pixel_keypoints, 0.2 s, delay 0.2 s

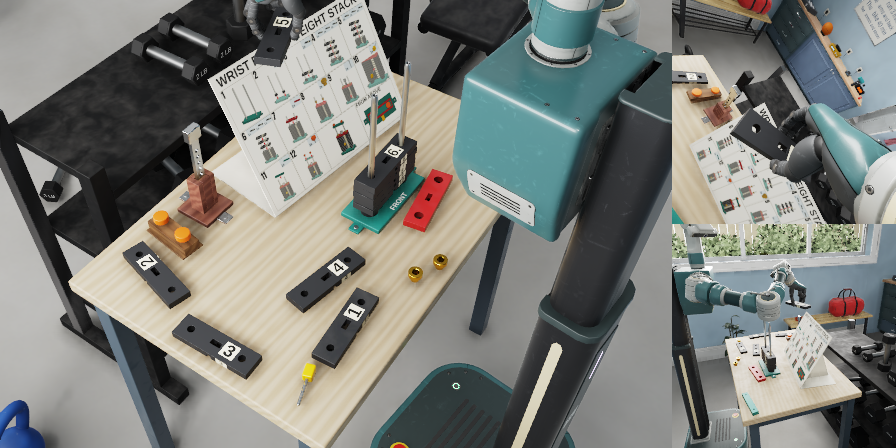R -103 -335 1311, 0 57 82, -98 -14 10, 40, tips 15 17 124, 23 72 125, 6 72 125, -10 42 56, -22 41 51. Base. Camera 1108, 0 -67 -75

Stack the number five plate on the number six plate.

R434133503451212503427208502t503535490i499484497m500484494r500499501l501500501 B478520465
